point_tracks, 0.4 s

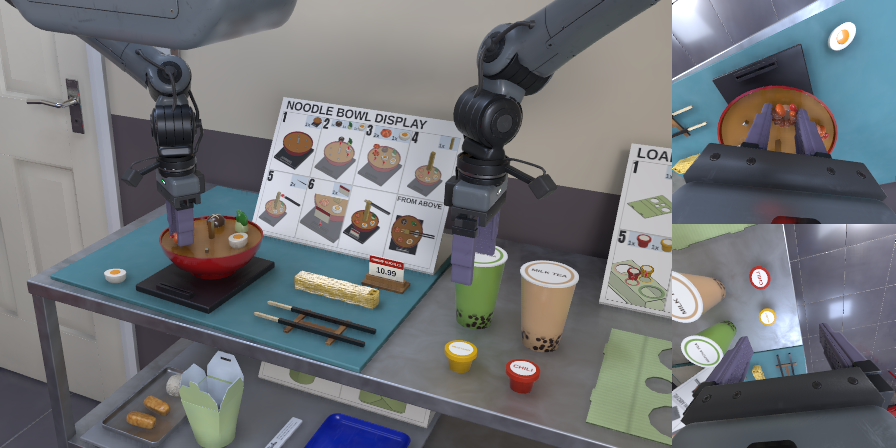R 194 50 1075, -1 91 40, -46 35 -82, 94. L -284 18 1402, -2 91 41, -51 -37 78, 34. Base. Camera 1556, 1 -91 -40
0: (480.6, 178.6, 1.026)
1: (485.1, 243.4, 1.121)
2: (459.9, 275.2, 1.028)
10: (175.9, 171.6, 1.352)
11: (175.2, 227.5, 1.423)
12: (185.5, 238.6, 1.381)
base: (0.000, 0.000, 0.000)

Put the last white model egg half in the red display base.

0: (480.9, 178.4, 1.025)
1: (485.4, 243.3, 1.120)
2: (460.2, 275.1, 1.027)
10: (175.6, 175.9, 1.354)
11: (174.1, 230.4, 1.429)
12: (186.3, 243.6, 1.380)
